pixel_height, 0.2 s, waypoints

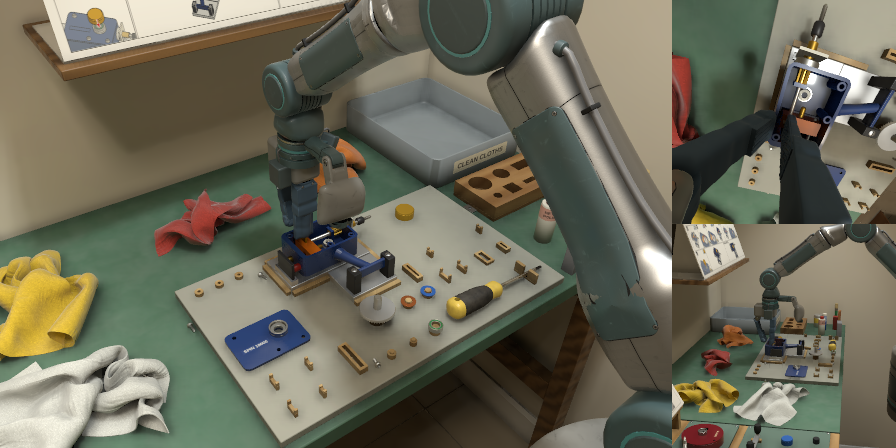R -53 613 797, -1 100 0, 57 1 -82, 12. Base. Camera 695, 0 60 80, 100 0 0

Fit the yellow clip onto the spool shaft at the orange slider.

R301227081 B500500500
